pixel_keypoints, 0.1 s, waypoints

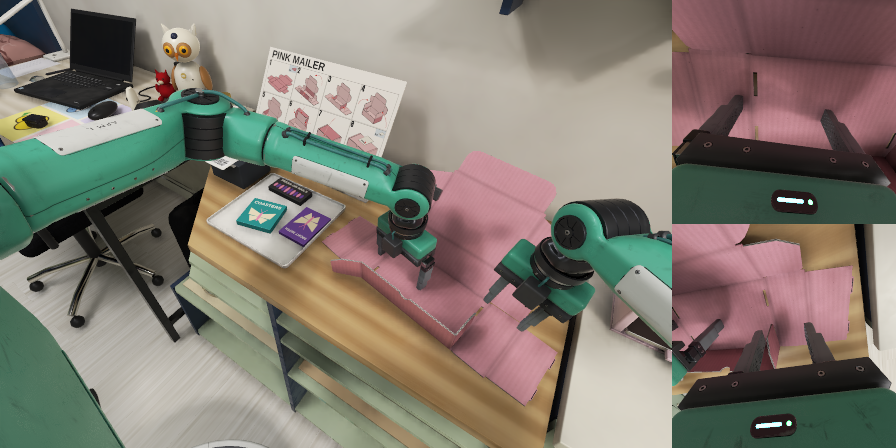R 282 140 557, -12 64 76, 67 61 -41, 52. L 137 88 715, 6 68 73, 61 56 -56, 104. Base. Camera 575, 1 -72 -70

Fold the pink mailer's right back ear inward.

R748559526682597520721641520 L567513515582597515544543510 B500500500
